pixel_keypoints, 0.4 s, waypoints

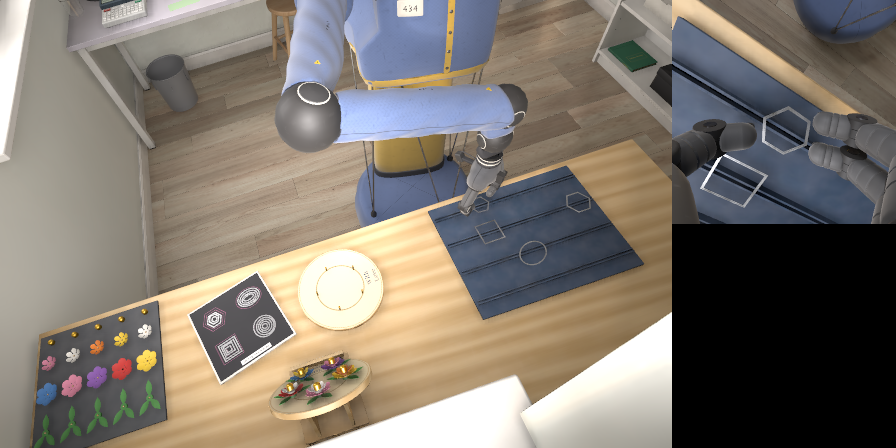R 395 -67 1205, 13 51 85, 68 -67 30, 47, tips 0 -35 158, 15 34 160, -15 34 160. Base. Camera 1848, -13 -52 -84

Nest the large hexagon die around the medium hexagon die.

R645429515631480513647454514t500500500i500500500m500500500 B500500500
